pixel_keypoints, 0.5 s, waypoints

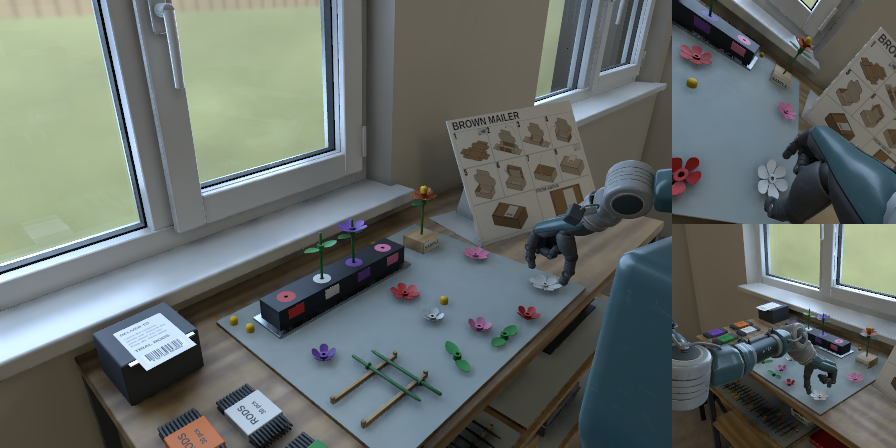R 404 88 924, 2 91 42, -49 -36 79, 37, tips 15 11 124, 15 82 126, 7 44 74, -10 40 66, -22 39 59. Base. Camera 1329, -3 -91 -42

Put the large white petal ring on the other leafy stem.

R717499513721594510694572514t500500500i500500500m500500499r500500500l500500500
